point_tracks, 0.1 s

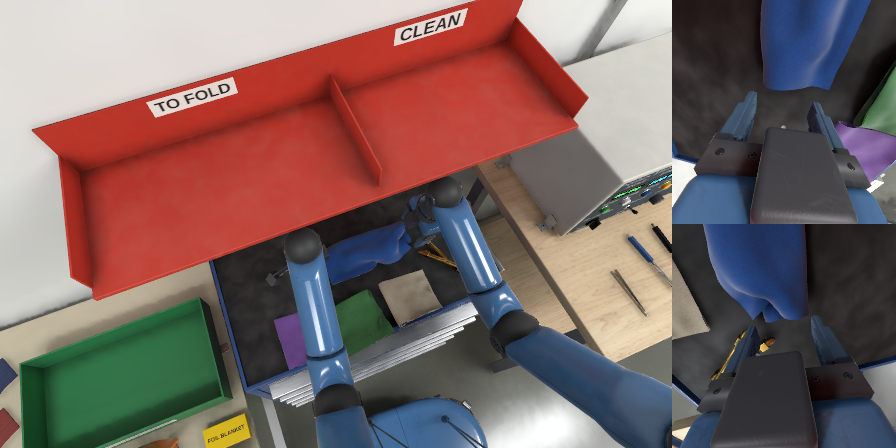R 204 13 1054, -10 35 93, -33 -90 30, 72. L -59 109 1013, 3 29 96, 41 87 -28, 72. Base. Camera 991, -2 -44 -90
0: (427.2, 210.7, 0.942)
1: (419.7, 244.0, 1.041)
2: (406.1, 212.3, 1.068)
10: (306.6, 256.1, 0.898)
11: (318.6, 283.0, 1.000)
12: (304.3, 249.9, 1.025)
base: (0.000, 0.000, 0.000)

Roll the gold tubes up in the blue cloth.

0: (430.5, 213.3, 0.937)
1: (418.0, 238.1, 1.042)
2: (412.0, 219.5, 1.057)
10: (306.7, 260.0, 0.891)
11: (315.9, 277.2, 1.001)
12: (306.2, 259.0, 1.013)
